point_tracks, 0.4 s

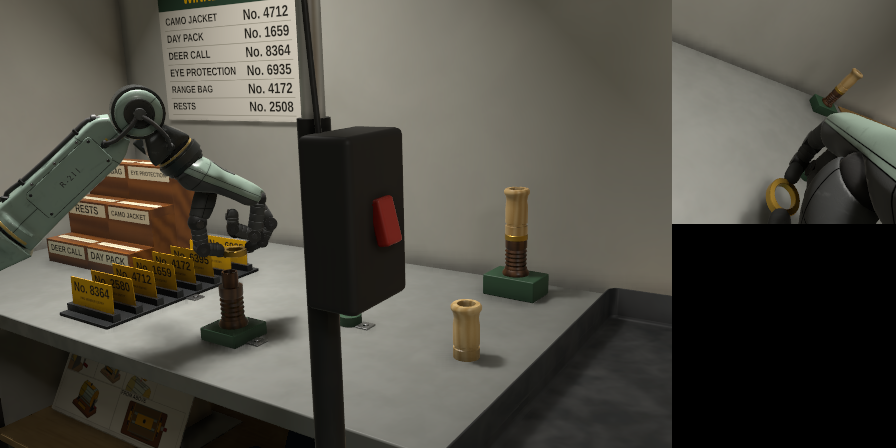R -153 49 1072, 5 97 24, 93 -13 33, 17, tips 22 31 129, 23 81 131, 8 53 78, -13 50 69. Base. Camera 1195, -4 -97 -23
0: (228.4, 177.7, 1.043)
1: (223.1, 256.9, 1.066)
2: (246.9, 253.3, 1.078)
3: (0.022, 0.031, 0.129)
4: (0.023, 0.081, 0.131)
5: (0.008, 0.053, 0.078)
6: (-0.013, 0.050, 0.069)
base: (0.000, 0.000, 0.000)

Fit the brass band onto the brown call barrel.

0: (221.6, 184.6, 0.990)
1: (220.6, 266.9, 1.015)
2: (236.1, 265.0, 1.021)
3: (0.023, 0.033, 0.128)
4: (0.023, 0.077, 0.130)
5: (0.008, 0.053, 0.079)
6: (-0.013, 0.050, 0.070)
